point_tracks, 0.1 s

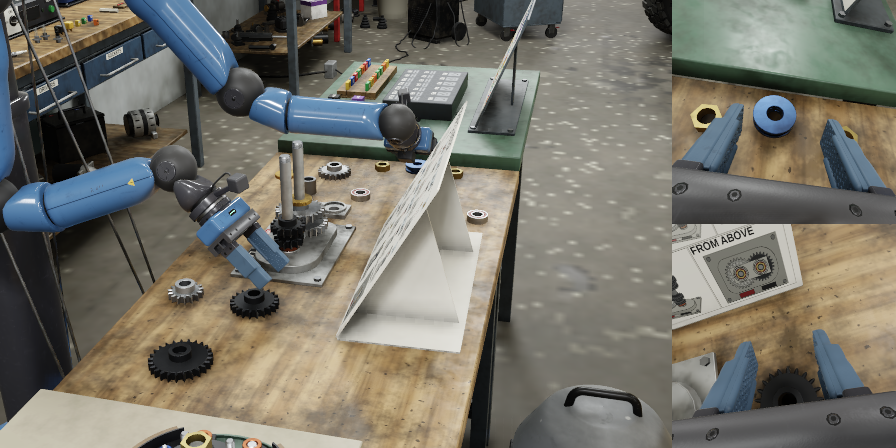R -105 74 1384, 69 72 2, -39 40 -83, 54. L 179 -161 1913, 27 17 95, 95 11 -28, 74. Base. Camera 734, -2 -90 -43
0: (217.4, 214.6, 1.382)
1: (279.5, 259.0, 1.415)
2: (258.6, 279.5, 1.354)
10: (405.8, 136.0, 1.799)
11: (437.1, 152.0, 1.899)
12: (395.3, 148.5, 1.926)
base: (0.000, 0.000, 0.000)

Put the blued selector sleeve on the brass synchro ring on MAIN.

0: (217.0, 214.5, 1.382)
1: (279.2, 258.9, 1.415)
2: (258.2, 279.3, 1.354)
10: (409.8, 134.0, 1.802)
11: (439.7, 149.8, 1.904)
12: (397.8, 146.6, 1.929)
